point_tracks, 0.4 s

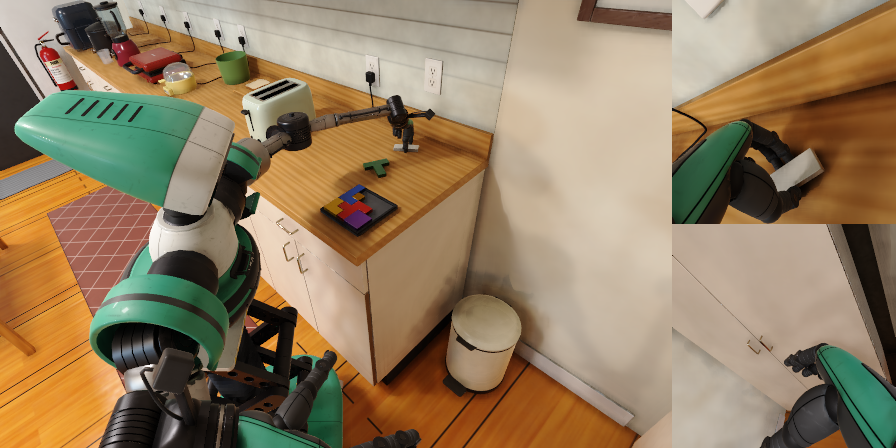R 31 187 401, 69 -23 68, 68 52 -52, 96, tips 15 -12 123, 21 106 124, 4 106 125, -13 107 122, -28 104 102. L 258 -284 1369, 12 74 66, -30 66 -69, 24, tips 15 -26 124, 24 -65 125, 6 -65 125, -10 -40 61, -21 -39 55. Base. Camera 737, -11 -74 -66
0: (273.7, 475.3, 0.320)
1: (327.6, 359.6, 0.431)
2: (406.3, 442.3, 0.371)
3: (0.015, -0.012, 0.123)
4: (0.021, 0.106, 0.124)
5: (0.004, 0.106, 0.125)
6: (-0.013, 0.107, 0.122)
7: (-0.028, 0.104, 0.102)
10: (405.8, 114.6, 1.290)
11: (404.7, 148.4, 1.354)
12: (406.8, 142.1, 1.384)
13: (0.015, -0.026, 0.124)
14: (0.024, -0.065, 0.125)
15: (0.006, -0.065, 0.125)
16: (-0.010, -0.040, 0.061)
17: (-0.021, -0.039, 0.055)
base: (0.000, 0.000, 0.000)

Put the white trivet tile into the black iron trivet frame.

0: (273.9, 475.3, 0.320)
1: (327.8, 359.5, 0.431)
2: (406.6, 442.2, 0.371)
10: (405.9, 111.3, 1.282)
11: (405.1, 144.4, 1.351)
12: (406.5, 140.3, 1.371)
13: (0.017, -0.041, 0.120)
14: (0.023, -0.056, 0.123)
15: (0.006, -0.058, 0.122)
16: (-0.010, -0.041, 0.057)
17: (-0.021, -0.040, 0.052)
